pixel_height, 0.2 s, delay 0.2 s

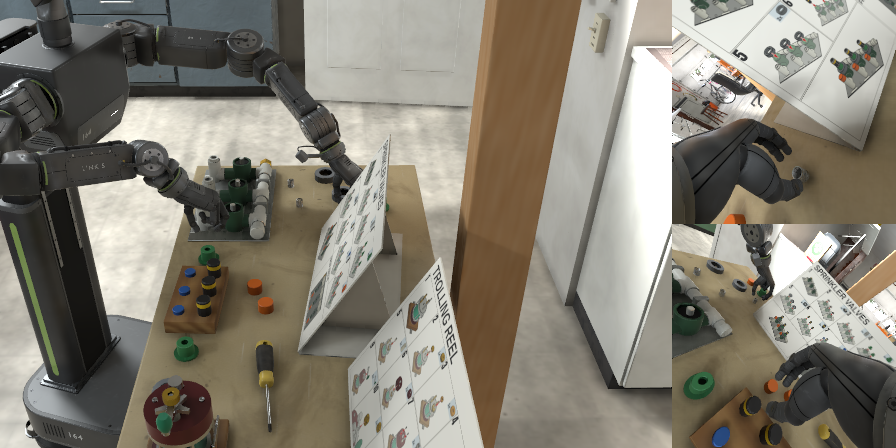R -259 842 1221, 0 100 0, 98 0 21, 27, tips 12 20 105, 20 59 105, 6 59 105, -9 34 56, -18 33 50. L 34 952 1483, 0 100 0, -84 0 54, 31, tips 13 -18 104, 20 -61 105, 5 -61 105, -9 -34 56, -18 -33 50. Base. Camera 995, 0 56 83, 100 -1 0

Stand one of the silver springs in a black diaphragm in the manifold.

R206225153500500500501t500500500i500501500r500500500l500500500 L347210020500500500488t500494500i500506500m500506500r500500500l500500500 B500500500
